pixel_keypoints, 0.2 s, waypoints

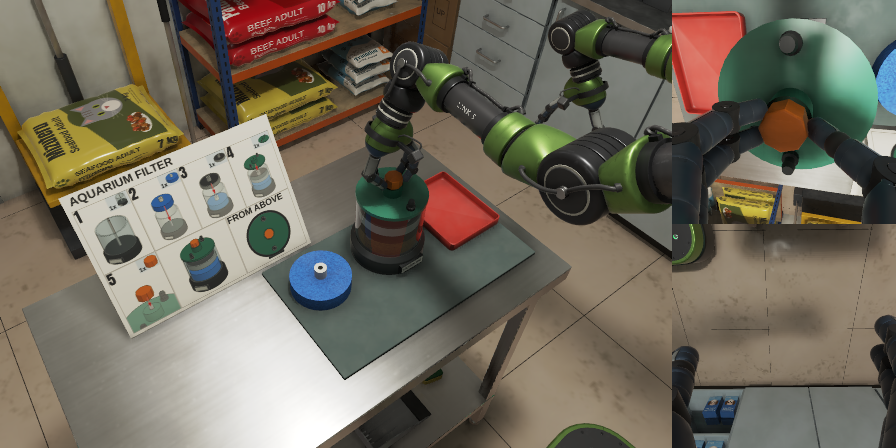R 542 -211 1315, 0 67 74, -65 -56 51, 126, tips 0 -75 146, 12 74 147, -12 74 147. L 111 -90 1093, 16 59 79, -85 48 -19, 29, tips 0 25 145, 12 -20 145, -12 -21 146. Base. Camera 966, 0 -67 -74

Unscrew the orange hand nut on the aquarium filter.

R747298500 L557366494553438496559418503t500487496i500507498m500506498 B500500500
